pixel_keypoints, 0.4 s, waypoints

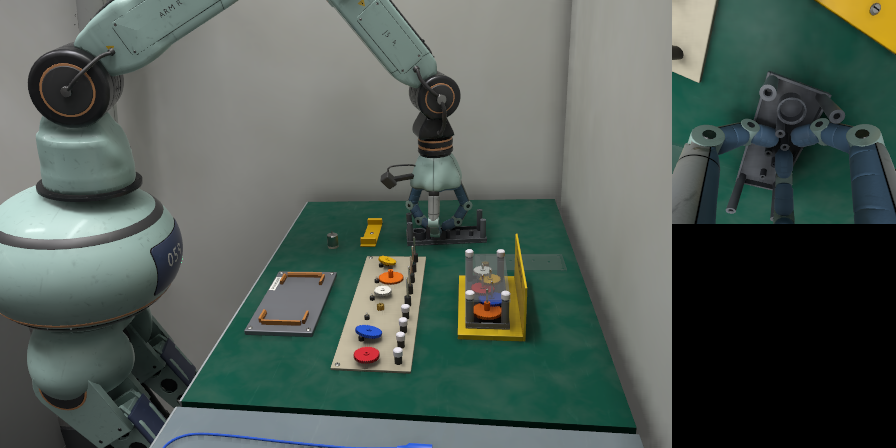R 185 14 1143, 9 92 38, 25 -39 89, 15, tips 0 -15 133, 14 8 133, -14 8 133. Base. Camera 475, -8 -92 -38

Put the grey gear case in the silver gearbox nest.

R598417500599514505601506495t500507500i494496500m506496500 B500500500
